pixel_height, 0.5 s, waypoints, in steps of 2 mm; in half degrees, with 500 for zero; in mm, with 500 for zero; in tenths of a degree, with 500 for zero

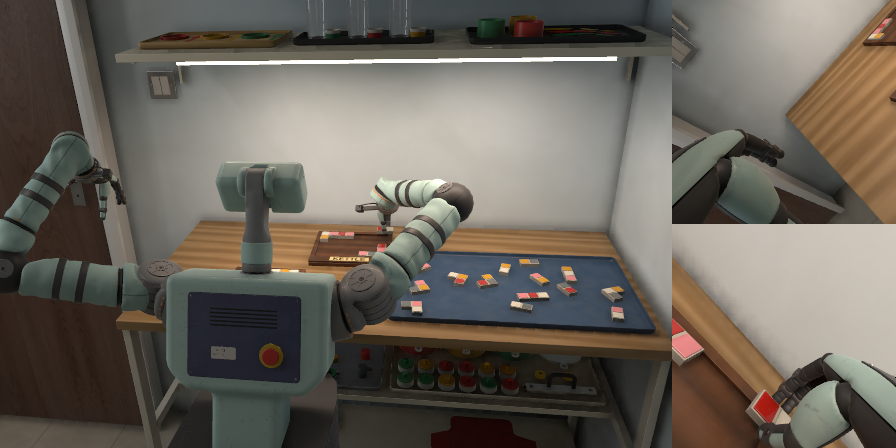R 120 756 1623, 2 99 14, 13 -15 98, 20, tips 14 22 104, 18 55 105, 3 55 105. L -568 553 1349, 1 100 -1, -15 -1 -99, 81, tips 13 10 103, 18 -89 104, 3 -90 105. Base. Camera 1643, -1 41 91, 100 3 0

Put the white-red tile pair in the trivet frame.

R385227444500502500486t501510497i500494499m500496499 L112207546501500501500 B505506500
